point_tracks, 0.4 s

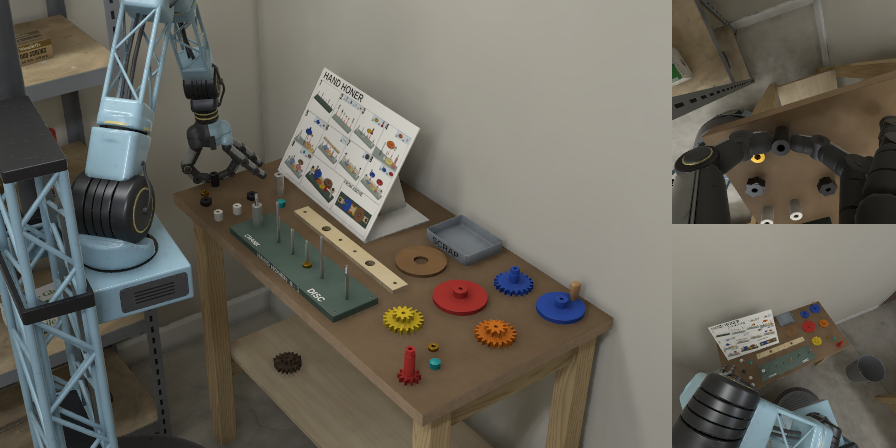R -313 -116 2652, 6 84 54, 96 -19 19, 17, tips 0 -24 157, 30 122 160, 0 16 159, -30 119 162. Base. Camera 1321, 0 -85 -53
0: (209.0, 137.7, 2.587)
1: (207.9, 179.7, 2.649)
2: (221.8, 177.1, 2.656)
3: (0.000, -0.024, 0.157)
4: (0.030, 0.122, 0.160)
5: (0.000, 0.016, 0.159)
6: (-0.030, 0.119, 0.162)
base: (0.000, 0.000, 0.000)

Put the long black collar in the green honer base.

0: (208.9, 132.4, 2.578)
1: (210.9, 174.1, 2.641)
2: (218.6, 172.6, 2.645)
3: (0.000, -0.016, 0.154)
4: (0.030, 0.109, 0.169)
5: (0.000, 0.006, 0.155)
6: (-0.030, 0.109, 0.169)
